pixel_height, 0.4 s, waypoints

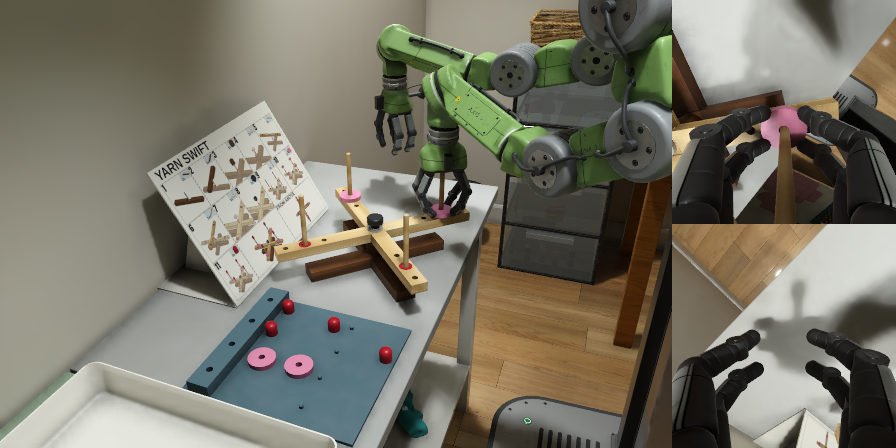R 120 593 1439, 0 100 0, 42 0 -91, 45, tips 19 -30 147, 18 30 147, -18 30 146, -18 -30 146. L 189 607 1119, 0 100 0, 99 0 11, 25, tips 19 20 146, 18 -21 146, -18 -21 146, -18 22 146. Base. Camera 703, -3 49 87, 100 5 0

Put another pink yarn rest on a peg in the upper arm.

R394143110500500500501i500500500m500500500r500499500 L440207095500500500504t500503500i500498500m500497500r500503500 B500500500
